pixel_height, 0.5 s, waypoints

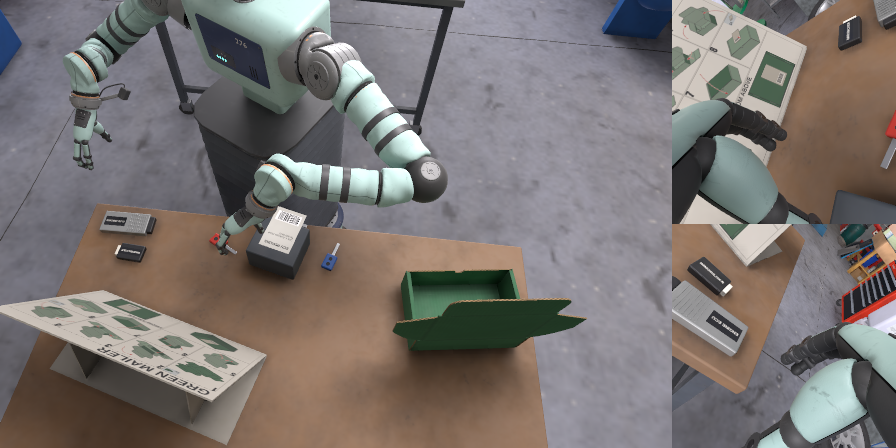R -545 892 728, 0 100 0, -29 0 -96, 77, tips 13 -5 105, 18 84 106, 4 84 106. L -167 887 489, 0 100 0, 85 -1 52, 78, tips 13 6 104, 18 -85 105, 3 -85 105. Base. Camera 1023, 4 86 52, 100 -4 0

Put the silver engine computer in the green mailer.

R123214053499475501499t500500500m500500500 L241238135500500500499t500500500i500500500m500500500
